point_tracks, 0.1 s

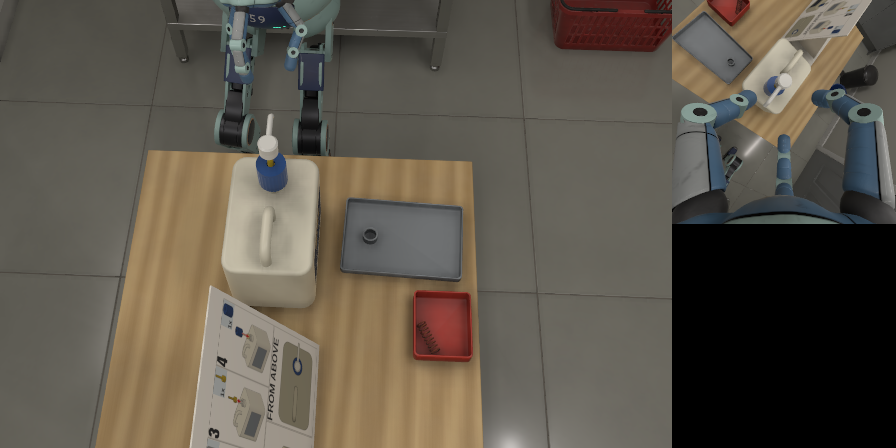R -112 -236 1152, 5 89 46, -98 13 -13, 70, tips 0 -43 147, 38 22 147, -37 21 146. Camera 1310, -1 -45 -89
0: (250.9, -19.7, 1.098)
1: (289.5, 60.8, 1.158)
2: (228.9, 66.8, 1.147)
3: (0.000, -0.043, 0.147)
4: (0.038, 0.022, 0.147)
5: (-0.037, 0.021, 0.146)

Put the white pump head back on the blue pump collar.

0: (250.5, -28.2, 1.109)
1: (288.5, 53.9, 1.160)
2: (227.9, 58.8, 1.151)
